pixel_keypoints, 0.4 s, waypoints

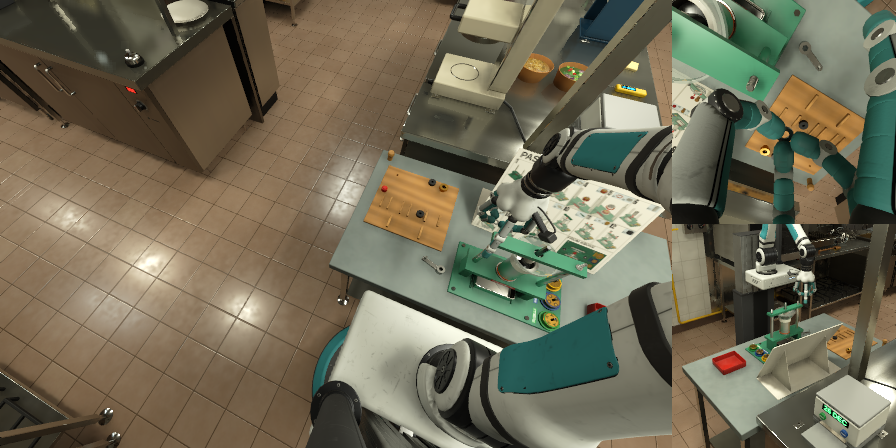R 406 -4 678, -1 47 88, -69 -64 34, 10, tips 0 -12 132, 93 -30 143, 8 11 132, -8 11 132, -94 -31 143. Base. Camera 890, 0 -47 -88

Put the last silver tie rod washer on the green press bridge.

R707469477678512483670505478t500504497i501500499m498498498r502498498l501500501 B500500500
